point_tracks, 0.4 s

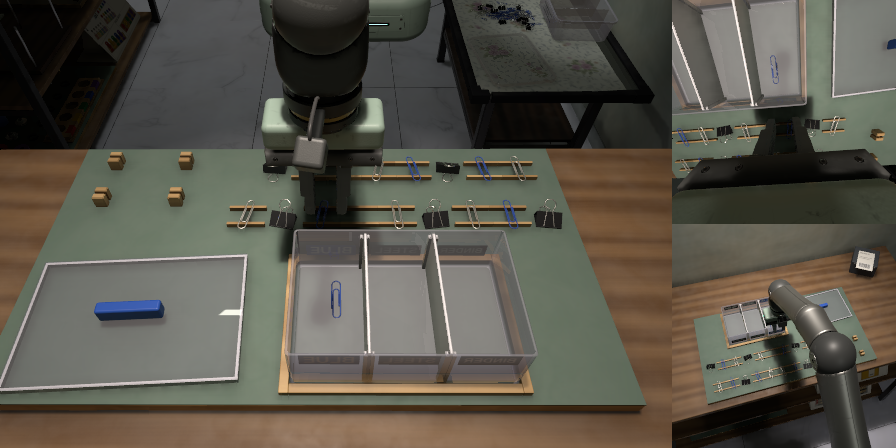R -11 -26 550, 1 65 76, -100 0 1, 23. Camera 519, 0 -64 -77
0: (322.2, 110.9, 0.458)
1: (344.6, 199.7, 0.550)
2: (305.3, 199.8, 0.550)

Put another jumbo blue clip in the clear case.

0: (316.6, 117.4, 0.527)
1: (337.4, 194.9, 0.619)
2: (302.6, 195.0, 0.620)
